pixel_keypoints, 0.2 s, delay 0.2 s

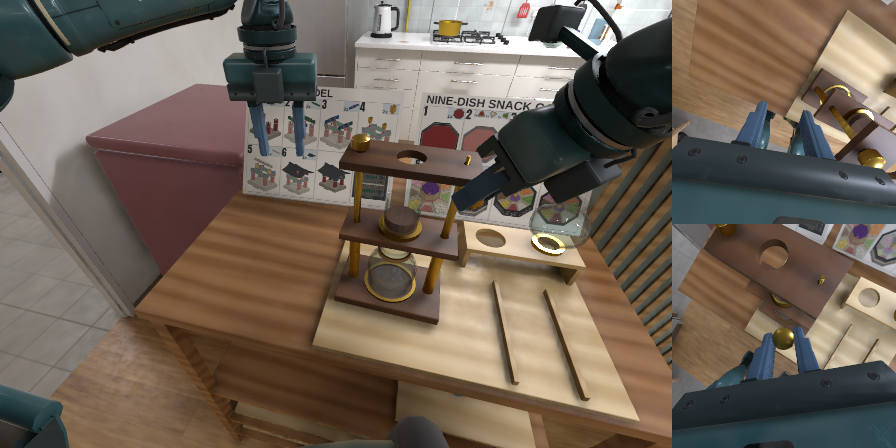R 153 -33 329, -26 35 90, 88 -31 37, 24. L -81 -116 451, 0 77 64, 100 0 0, 42. Base. Camera 492, 0 -77 -64

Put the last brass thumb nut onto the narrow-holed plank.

R755225621638364578648356558 L434249502 B500500500
